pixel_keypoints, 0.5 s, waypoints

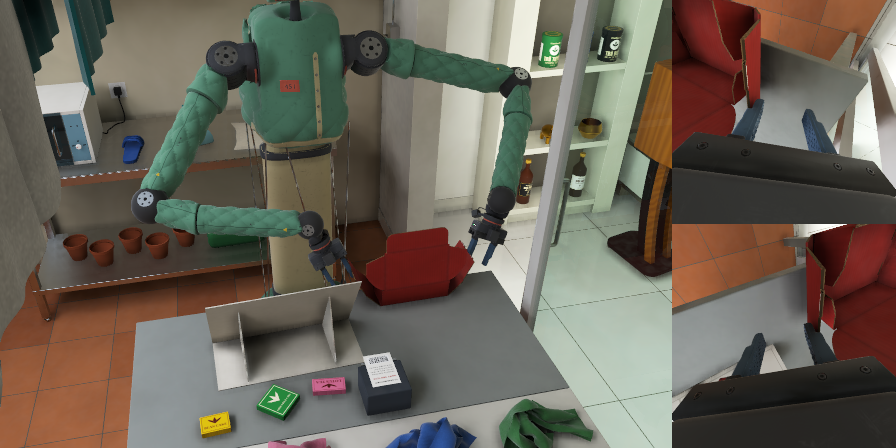R 19 172 2044, 48 81 33, 87 -50 -3, 54. L 460 115 2115, -34 92 19, 91 26 32, 55. Base. Camera 2138, -2 -83 -55

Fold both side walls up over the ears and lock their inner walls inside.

R507524498514581495537561495 L635498488633555485611546484 B500500500
